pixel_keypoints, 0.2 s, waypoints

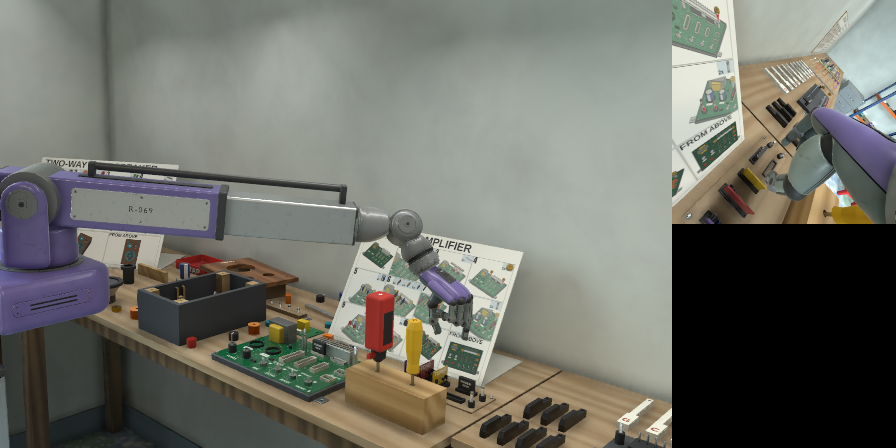R 233 216 1514, -3 98 21, 86 13 -50, 23, tips 15 18 122, 15 76 123, 7 36 87, -8 31 78, -18 32 70. Base. Camera 646, 3 -98 -21

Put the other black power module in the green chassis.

R628601493617682494633690492t500500500i500500500m500500500r500500500l500500500 B500500500
